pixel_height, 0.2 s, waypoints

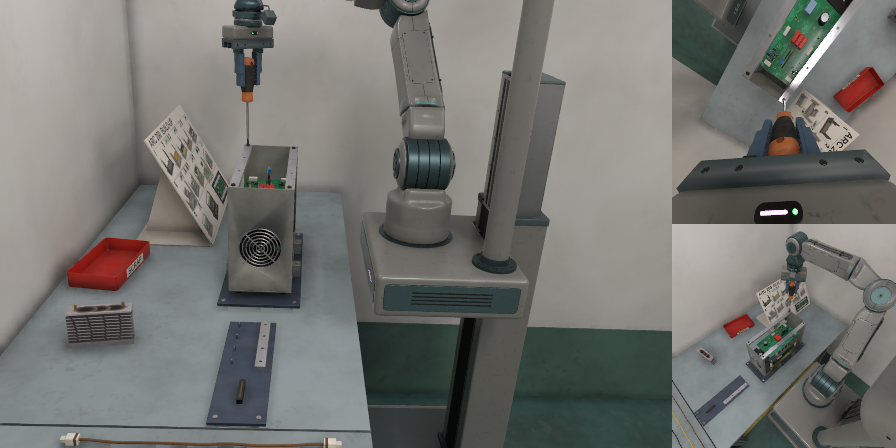R -190 234 1428, 1 100 -1, -72 0 -69, 33. Base. Camera 639, 2 38 93, 100 -6 0

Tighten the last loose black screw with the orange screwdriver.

R247080404501591500489 B500500500
